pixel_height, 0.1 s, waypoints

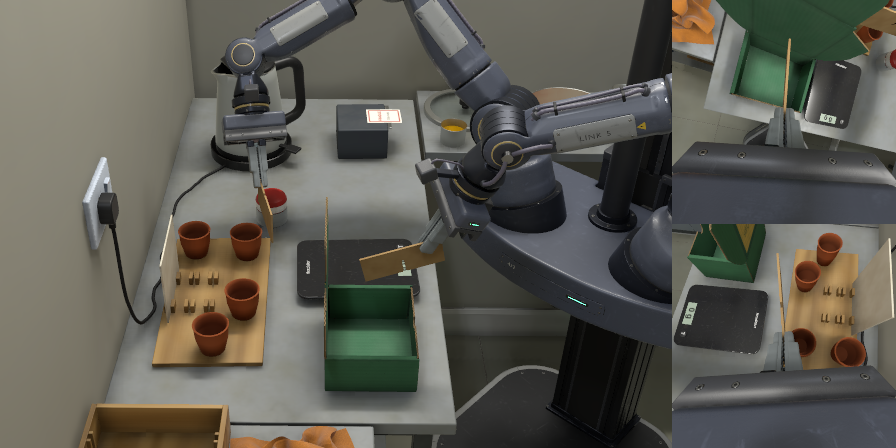R -131 884 1360, 12 77 -62, -97 -2 -22, 2. L 145 818 1089, -40 90 13, -18 -22 96, 2. Base. Camera 1046, 0 58 81, 100 -1 0

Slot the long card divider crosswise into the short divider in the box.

R304178161502484483498 L414246220482512515498 B500500500
